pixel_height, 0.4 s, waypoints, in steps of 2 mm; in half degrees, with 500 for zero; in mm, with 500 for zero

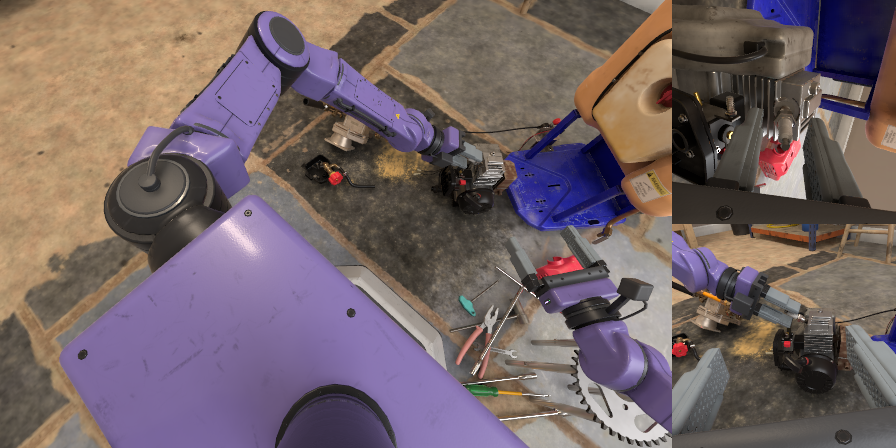R 377 501 175, -15 20 97, 98 -11 17, 94. L 344 621 438, 88 47 -4, 46 -88 -15, 34. Camera 805, 0 92 38, 100 0 0

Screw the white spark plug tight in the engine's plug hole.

R540239153 L469158093394443505500
